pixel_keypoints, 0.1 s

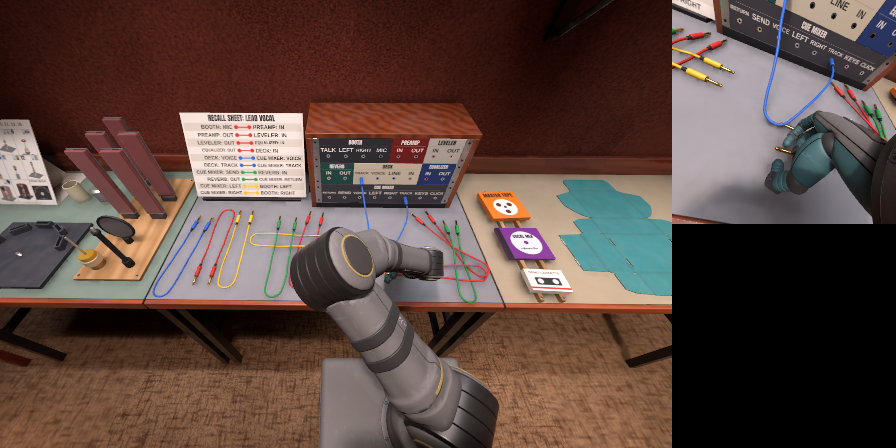R 148 147 775, -39 67 63, 30 -56 77, 12, tips 14 21 90, 15 55 91, 5 36 62. Base. Head 0 49. Camera 711, 0 -66 -75

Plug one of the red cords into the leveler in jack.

R581535505554575507556559514t500499500i500502500m500500501 B500500500
